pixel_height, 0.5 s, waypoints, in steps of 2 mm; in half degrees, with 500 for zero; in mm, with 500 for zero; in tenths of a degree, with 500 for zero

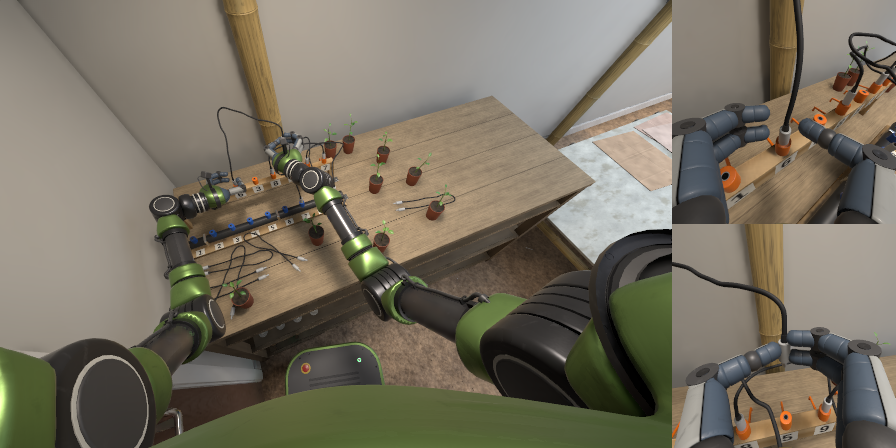R -170 570 662, -22 5 97, 97 -8 22, 5, tips 0 -11 128, 12 11 130, -12 11 132. L -349 672 582, 24 31 92, 97 0 -25, 28, tips 0 23 129, 12 -22 131, -12 -22 130. Base. Camera 1707, 0 86 51, 100 0 0

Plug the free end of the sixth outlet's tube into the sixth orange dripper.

R282136569500500500495t500503499i500497498m500495497 L228179524500500500499t500500500i500500500m500500500 B500500500
